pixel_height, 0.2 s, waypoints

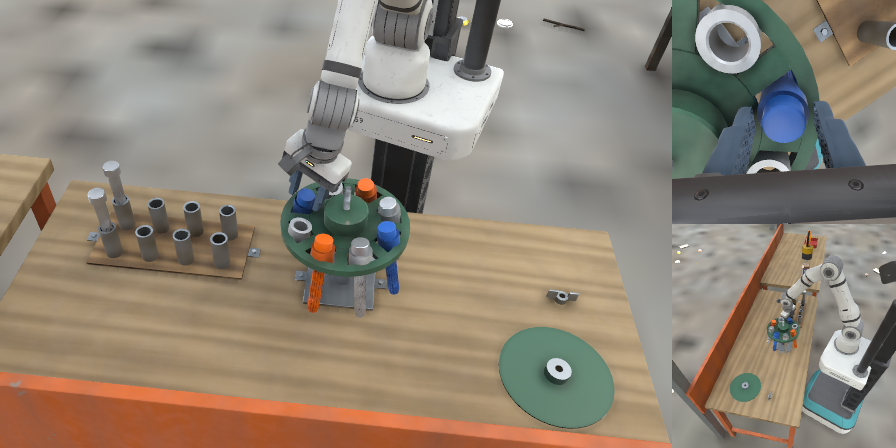R -19 791 836, -18 98 10, -82 -21 54, 45. Base. Camera 992, 3 72 69, 100 -4 0

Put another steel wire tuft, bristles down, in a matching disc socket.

R306192208499500499500 B500500500
